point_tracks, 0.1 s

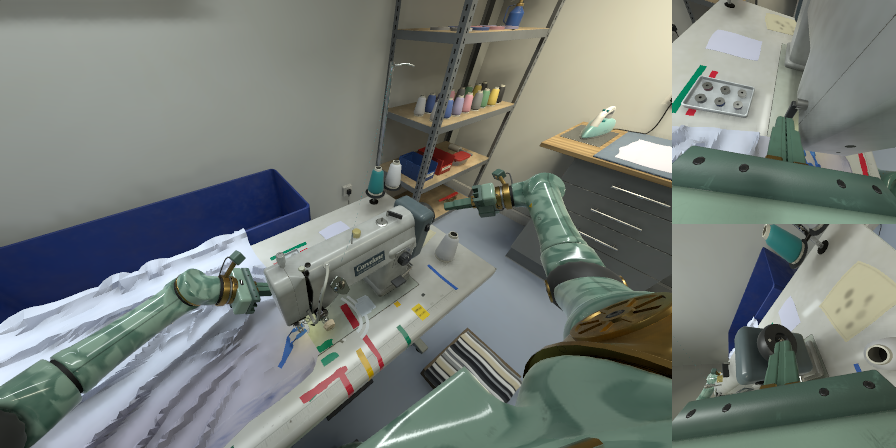R 341 -54 706, -78 13 62, 62 32 72, 0. L -159 176 632, 72 17 68, 51 53 -67, 0. Base. Head -28 42. Camera 673, 0 -74 -67
0: (495.3, 197.5, 0.632)
1: (446.8, 204.0, 0.699)
2: (448.6, 206.5, 0.713)
10: (231.6, 289.0, 0.551)
11: (277.8, 290.7, 0.626)
12: (275.3, 285.4, 0.639)
base: (0.000, 0.000, 0.000)
head: (-0.487, 0.732)

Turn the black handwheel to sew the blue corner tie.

0: (489.8, 201.0, 0.638)
1: (442.2, 207.1, 0.705)
2: (444.1, 209.5, 0.719)
10: (231.6, 289.0, 0.551)
11: (278.1, 291.4, 0.624)
12: (275.0, 284.8, 0.641)
